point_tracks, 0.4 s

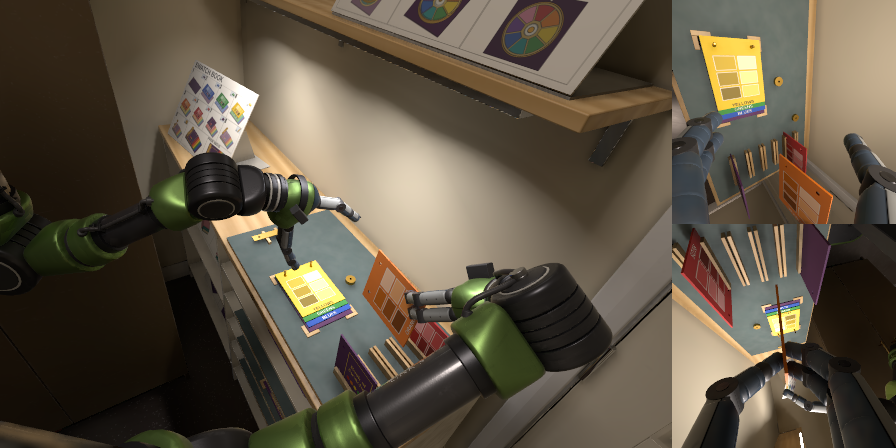R 129 119 548, -55 19 81, -81 11 -57, 0, tips 0 -7 145, 12 7 146, -12 7 147. L -26 26 667, 40 53 75, 82 -58 -2, 126, tips 0 72 145, 12 -71 147, -12 -71 147. Camera 1527, 11 -79 -61
0: (488.7, 298.7, 0.450)
1: (423.1, 298.8, 0.554)
2: (414.3, 301.8, 0.542)
3: (0.000, -0.007, 0.145)
4: (0.012, 0.007, 0.146)
5: (-0.012, 0.007, 0.147)
10: (289.8, 199.8, 0.577)
11: (353.1, 214.4, 0.665)
12: (289.8, 259.3, 0.668)
13: (0.000, 0.072, 0.145)
14: (0.012, -0.071, 0.147)
15: (-0.012, -0.071, 0.147)

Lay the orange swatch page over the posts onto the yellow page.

0: (460.8, 276.8, 0.515)
1: (395.5, 278.1, 0.604)
2: (388.6, 277.5, 0.590)
3: (0.000, 0.015, 0.133)
4: (0.012, -0.009, 0.137)
5: (-0.012, -0.011, 0.138)
10: (278.6, 220.1, 0.564)
11: (353.8, 219.4, 0.632)
12: (297.1, 270.4, 0.667)
15: (-0.012, -0.072, 0.147)
